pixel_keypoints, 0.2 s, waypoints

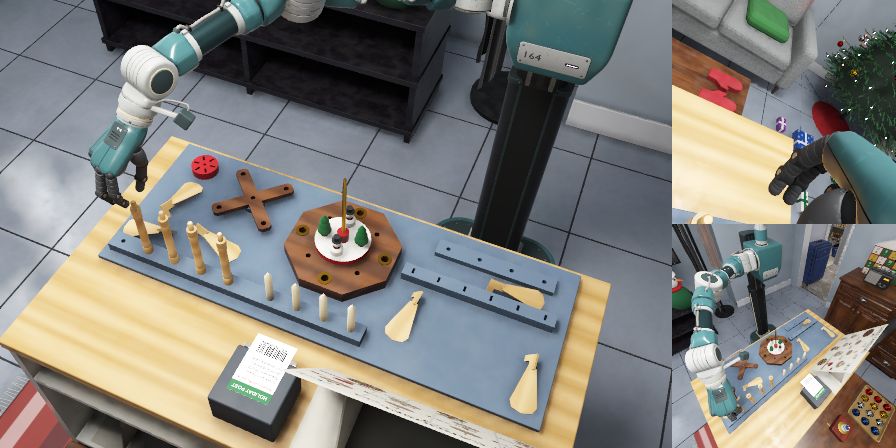R -363 -56 1239, -2 62 79, -65 59 -48, 25, tips 15 27 125, 24 66 126, 7 67 126, -9 40 64, -21 40 57. Base. Camera 1948, 1 -63 -78

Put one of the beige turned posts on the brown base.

R275377521303436520279460518t500497500i499503499m500503500r500500501l500500501 B500500500
